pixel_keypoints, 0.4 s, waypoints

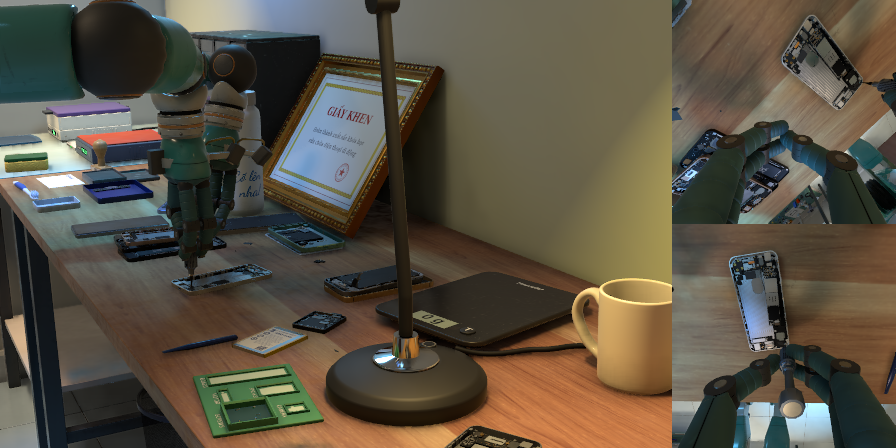R -193 29 1222, 3 97 25, 51 20 -84, 4, tips 0 -11 145, 12 10 146, -12 11 145. L -194 3 1367, -18 98 1, -34 -5 -94, 0, tips 0 5 144, 12 -3 146, -12 -4 145. Base. Camera 391, -2 -97 -25

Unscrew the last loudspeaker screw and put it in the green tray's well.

R348402501351532499357537502t500520489i500482491m500483492 L383382500t500499500i500500500m500500500 B500500500
